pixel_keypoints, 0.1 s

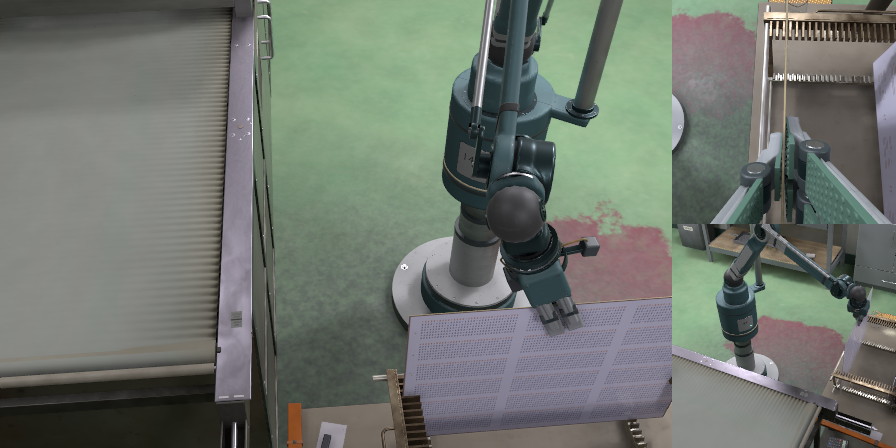R 395 169 1301, 43 60 67, 8 71 -70, 1. Camera 2192, -1 -70 -71

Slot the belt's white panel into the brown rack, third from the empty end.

R706594508721644506724654509
